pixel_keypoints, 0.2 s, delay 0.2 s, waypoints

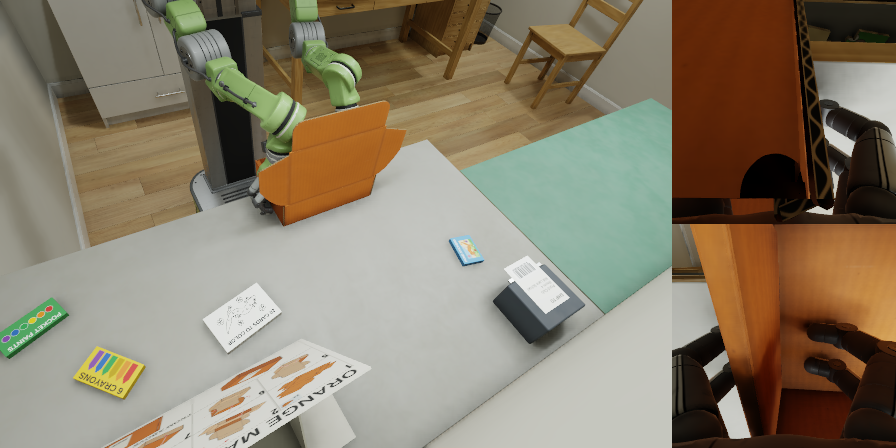R -146 -46 911, -17 65 74, 85 -29 45, 39, tips 18 -27 131, 18 27 130, -18 27 130, -18 -27 130. L 55 -131 989, 16 89 42, 86 -33 38, 10, tips 19 12 126, 18 -15 127, -18 -13 127, -18 12 126. Base. Camera 1554, 11 -61 -78

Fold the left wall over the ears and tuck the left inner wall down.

R443421517425481510452469518t500501500i500515508m500501502r500499500 L511362515524427499517431502t500500500i500500501m500508496r500493496 B500500500
